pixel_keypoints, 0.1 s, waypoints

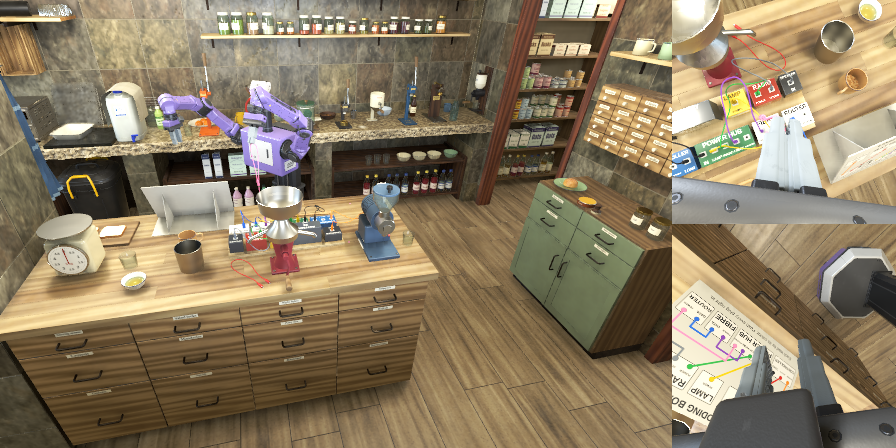R -883 -461 2117, 5 86 51, 39 -48 78, 27. L -393 -386 1766, -17 98 5, -95 -18 26, 3. Base. Camera 1128, 1 -85 -53

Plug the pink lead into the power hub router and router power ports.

R336343500339377500345373500 L419336500414374499416375501 B500500500
